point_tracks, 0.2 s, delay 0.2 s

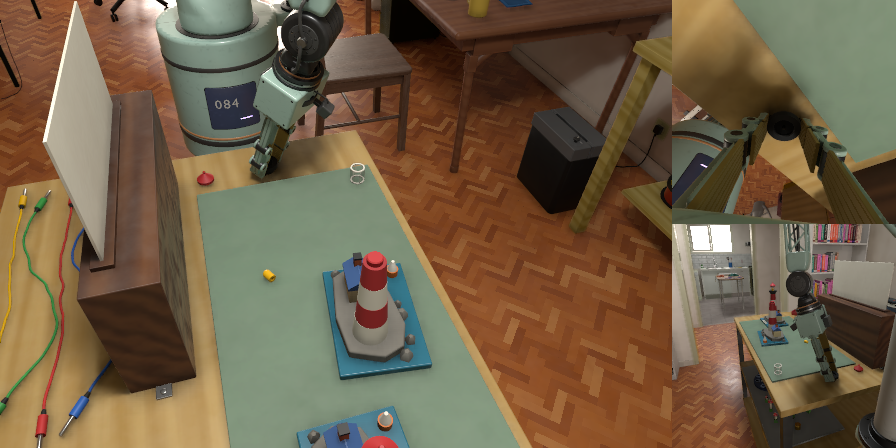R -148 -141 1103, -32 54 78, -49 61 -63, 50. Camera 696, 0 -72 -69
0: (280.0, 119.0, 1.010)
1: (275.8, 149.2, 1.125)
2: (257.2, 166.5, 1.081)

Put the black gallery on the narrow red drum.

0: (281.0, 109.3, 0.983)
1: (276.2, 141.8, 1.098)
2: (258.1, 158.3, 1.056)
